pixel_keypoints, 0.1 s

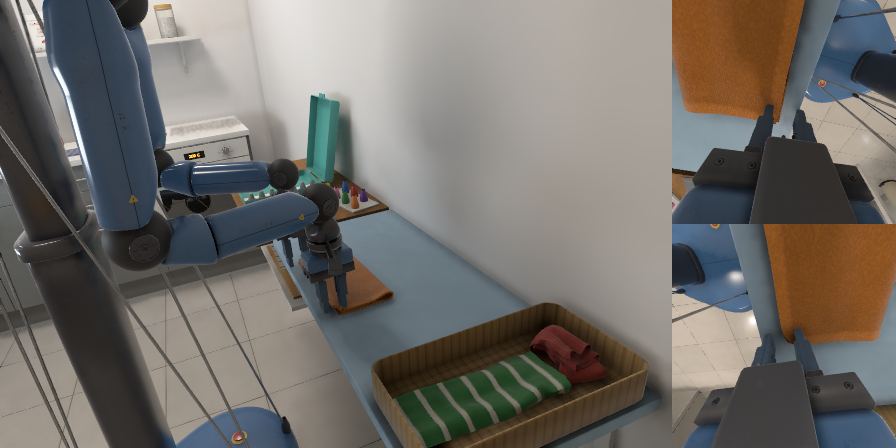R -6 163 917, 12 91 40, 91 -26 32, 30. L -97 88 1115, 12 91 40, -91 26 -32, 30. Base. Camera 540, -11 -91 -40

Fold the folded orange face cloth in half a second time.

R480535488474619487500605490 L445481490443551489464542492 B500500500
